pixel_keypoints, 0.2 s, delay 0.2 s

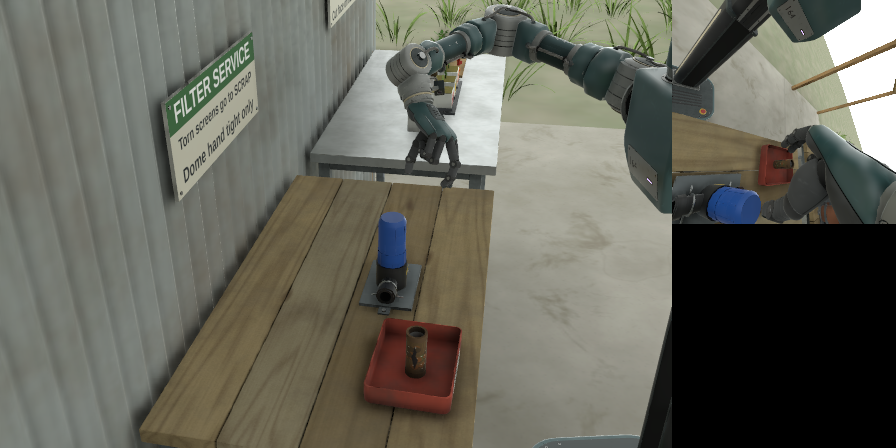R 183 -99 1469, -24 95 21, 72 32 -61, 80, tips 15 0 124, 23 94 126, 6 95 126, -10 40 66, -21 39 60. Camera 898, -2 -87 -49

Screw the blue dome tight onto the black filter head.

done
